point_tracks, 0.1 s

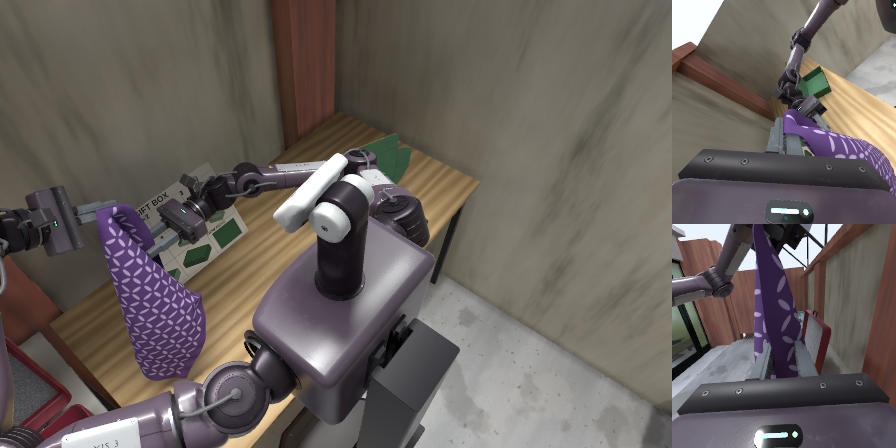R -408 50 947, -61 60 -51, -79 -48 38, 30. L -426 -31 825, 57 -28 78, 27 95 14, 2. Base. Camera 2073, 1 -64 -77
0: (189.8, 213.7, 1.009)
1: (153.6, 252.1, 0.938)
2: (139.2, 240.6, 0.957)
10: (39.6, 224.5, 0.732)
11: (111.1, 212.4, 0.826)
12: (107.1, 201.2, 0.823)
base: (0.000, 0.000, 0.000)

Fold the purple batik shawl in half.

0: (190.9, 219.2, 1.025)
1: (155.4, 257.4, 0.954)
2: (141.3, 246.0, 0.973)
10: (39.6, 224.4, 0.732)
11: (111.0, 211.9, 0.826)
12: (107.3, 201.6, 0.823)
